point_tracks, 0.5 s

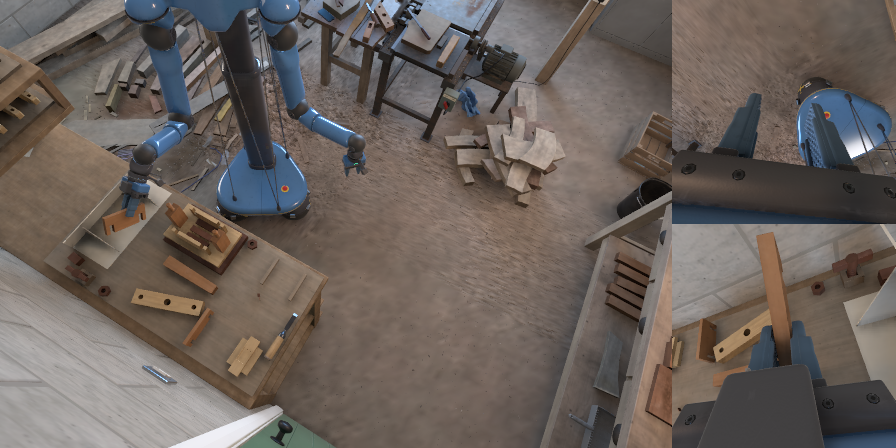R -762 -43 1421, -36 92 15, -85 -39 37, 18. L 76 -246 1827, -5 40 92, -96 24 -16, 45. Base. Camera 2443, 5 -39 -92
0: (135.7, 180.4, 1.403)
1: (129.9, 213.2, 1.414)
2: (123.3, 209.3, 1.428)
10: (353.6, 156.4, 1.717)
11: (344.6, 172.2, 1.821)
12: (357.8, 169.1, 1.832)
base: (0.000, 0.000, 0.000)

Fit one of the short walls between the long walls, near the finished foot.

0: (161.8, 195.0, 1.404)
1: (160.8, 225.5, 1.446)
2: (157.1, 223.3, 1.453)
10: (353.7, 156.5, 1.717)
11: (344.7, 172.2, 1.822)
12: (357.9, 169.1, 1.832)
